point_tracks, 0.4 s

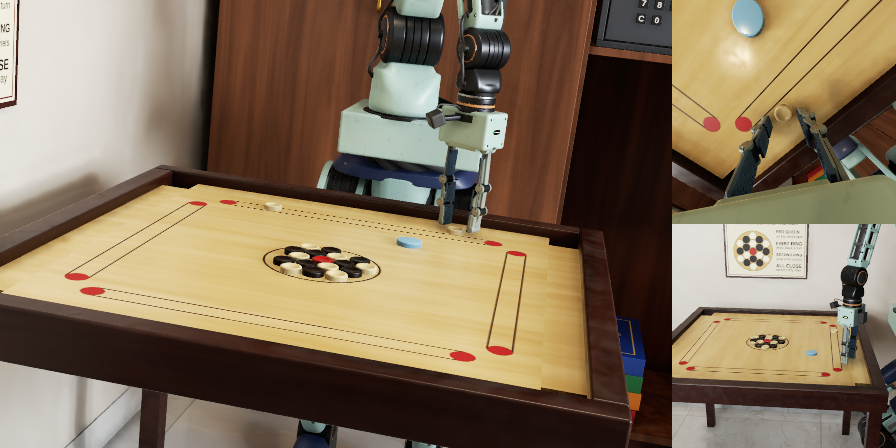R 210 -14 1746, -10 96 25, -74 -24 63, 45. Base. Camera 428, 11 -96 -25
0: (469.0, 145.0, 1.716)
1: (475.2, 219.3, 1.725)
2: (443.7, 210.0, 1.766)
base: (0.000, 0.000, 0.000)

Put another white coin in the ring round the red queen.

0: (468.6, 147.9, 1.717)
1: (474.8, 222.1, 1.727)
2: (443.3, 212.8, 1.768)
